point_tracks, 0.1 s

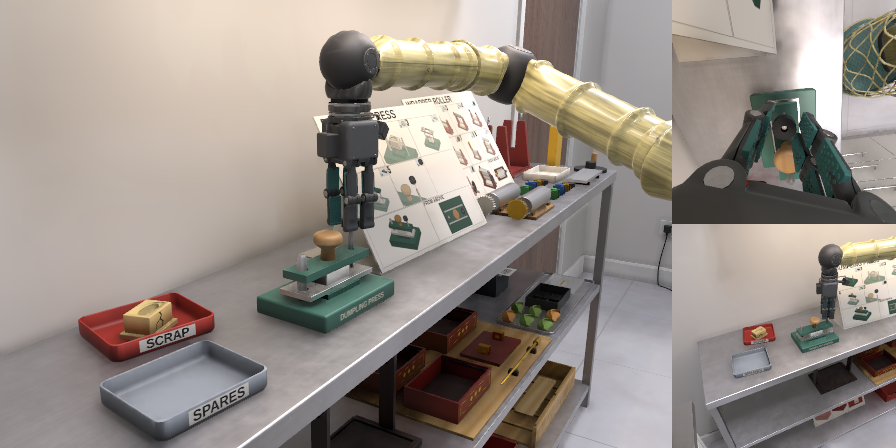R 22 -14 977, 1 97 26, 51 21 -83, 35. Camera 373, -1 -97 -26
0: (348.8, 136.5, 0.946)
1: (340.2, 210.5, 1.000)
2: (359.0, 217.7, 0.954)

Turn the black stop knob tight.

0: (348.9, 136.4, 0.946)
1: (340.2, 210.5, 1.000)
2: (359.2, 217.6, 0.955)
